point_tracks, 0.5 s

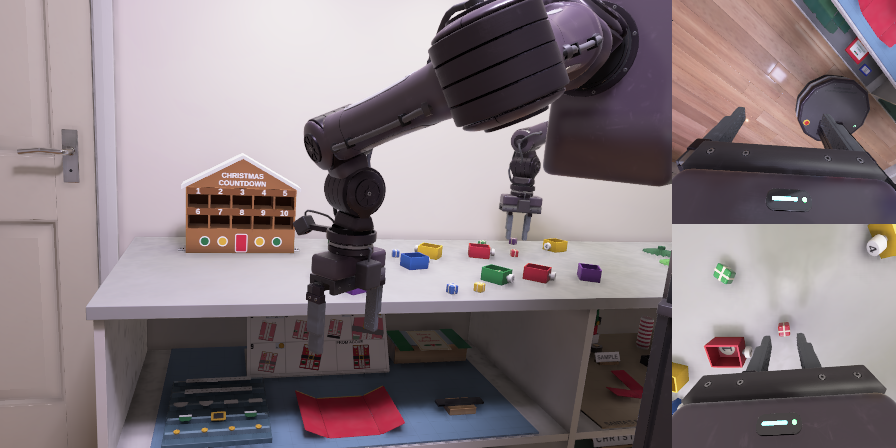R 539 35 1552, -6 98 20, 99 7 -8, 36. L 13 156 750, -6 98 20, 67 -11 73, 110. Base. Camera 372, 6 -98 -20
0: (520.5, 194.8, 1.528)
1: (505.8, 233.9, 1.554)
2: (525.0, 235.3, 1.550)
10: (349.4, 250.8, 0.727)
11: (372.0, 320.3, 0.798)
12: (312.6, 343.8, 0.703)
base: (0.000, 0.000, 0.000)

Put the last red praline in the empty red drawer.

0: (519.1, 209.3, 1.537)
1: (507.7, 248.1, 1.562)
2: (520.4, 249.1, 1.559)
10: (349.3, 250.8, 0.727)
11: (371.9, 320.3, 0.798)
12: (312.5, 343.8, 0.703)
